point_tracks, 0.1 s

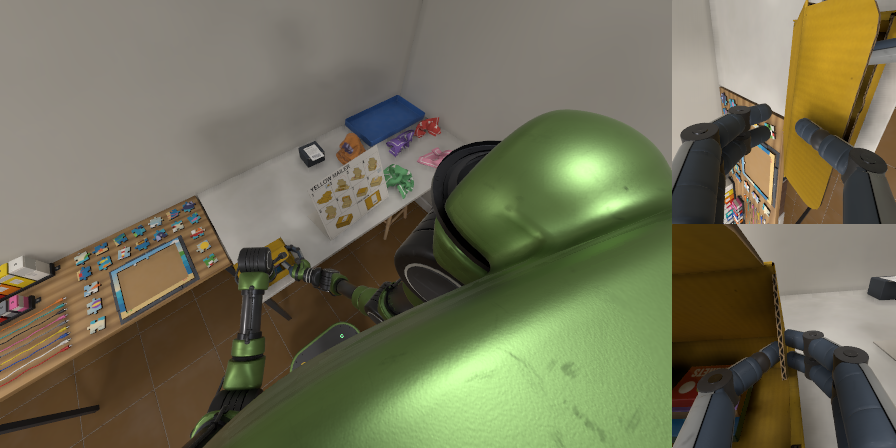R -214 114 987, -59 -64 49, 80 -52 28, 0, tips 0 -7 144, 12 7 146, -12 7 146. L -281 134 852, -40 -12 91, 42 86 30, 22, tips 0 19 145, 12 -20 147, -12 -20 147. Base. Camera 1017, 0 -50 -86
0: (300.1, 269.7, 0.928)
1: (283.8, 250.5, 0.984)
2: (287.8, 247.9, 0.990)
3: (0.000, -0.007, 0.144)
4: (0.012, 0.007, 0.146)
5: (-0.012, 0.007, 0.146)
10: (263.7, 268.5, 0.743)
11: (263.0, 263.3, 0.858)
12: (257.3, 254.2, 0.846)
13: (0.000, 0.019, 0.145)
14: (0.012, -0.020, 0.147)
15: (-0.012, -0.020, 0.147)
base: (0.000, 0.000, 0.000)

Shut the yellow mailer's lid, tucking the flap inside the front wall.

0: (300.1, 269.6, 0.927)
1: (283.8, 250.5, 0.983)
2: (287.8, 247.9, 0.989)
3: (0.000, 0.012, 0.134)
4: (0.012, -0.012, 0.136)
5: (-0.012, -0.007, 0.138)
10: (262.8, 266.3, 0.763)
11: (263.5, 263.8, 0.879)
12: (257.4, 254.1, 0.869)
13: (0.000, 0.022, 0.146)
14: (0.012, -0.020, 0.146)
15: (-0.012, -0.019, 0.147)
